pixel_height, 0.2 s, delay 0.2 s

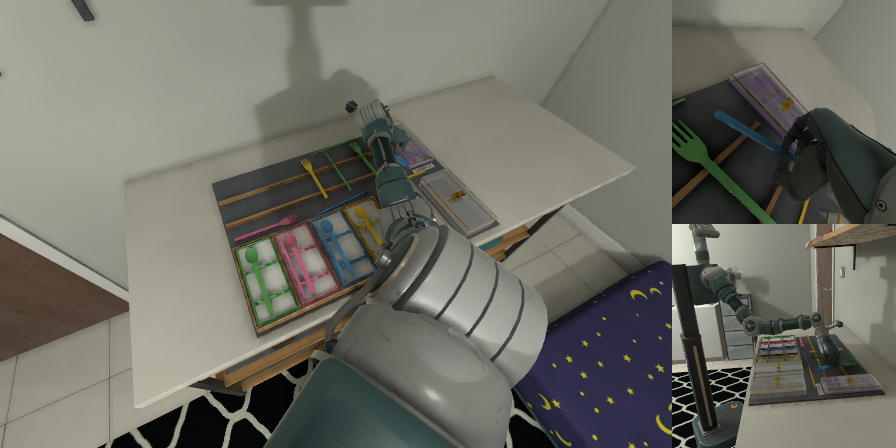R 169 609 703, 4 100 2, 77 -4 64, 0, tips 18 36 106, 19 55 108, 6 44 65, -10 41 58, -21 41 53. Base. Head -56 55. Camera 656, 0 82 57, 100 0 0

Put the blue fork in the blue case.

R386154052500487500501t501504499i500496498m500500499r500500500l500501499 B500500500 E501500
